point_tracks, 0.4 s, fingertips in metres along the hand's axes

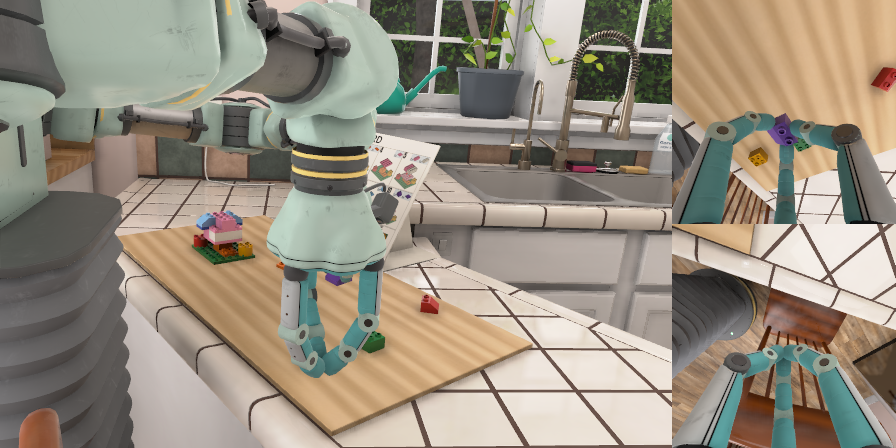R -13 113 489, -5 96 28, 42 28 -86, 0, tips 0 -8 147, 6 3 147, -7 3 147. L 9 74 935, -5 96 28, 78 -14 61, 24, tips 0 16 143, 21 -8 145, -21 -8 145. Base. Camera 442, 5 -96 -28
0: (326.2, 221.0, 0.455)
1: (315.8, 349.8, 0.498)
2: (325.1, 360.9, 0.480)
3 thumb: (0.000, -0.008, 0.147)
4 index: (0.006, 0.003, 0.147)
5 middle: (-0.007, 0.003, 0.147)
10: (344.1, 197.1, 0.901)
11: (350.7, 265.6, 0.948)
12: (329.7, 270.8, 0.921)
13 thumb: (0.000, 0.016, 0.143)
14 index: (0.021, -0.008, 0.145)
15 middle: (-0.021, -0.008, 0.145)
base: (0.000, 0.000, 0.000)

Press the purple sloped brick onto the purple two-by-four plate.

0: (326.5, 221.0, 0.456)
1: (316.1, 349.8, 0.498)
2: (325.4, 360.9, 0.481)
3 thumb: (0.000, -0.004, 0.144)
4 index: (0.001, 0.000, 0.145)
5 middle: (-0.001, 0.000, 0.144)
10: (344.6, 194.7, 0.900)
11: (347.6, 264.3, 0.943)
12: (333.5, 267.6, 0.925)
13 thumb: (0.000, 0.009, 0.139)
14 index: (0.001, -0.002, 0.136)
15 middle: (-0.001, -0.001, 0.135)
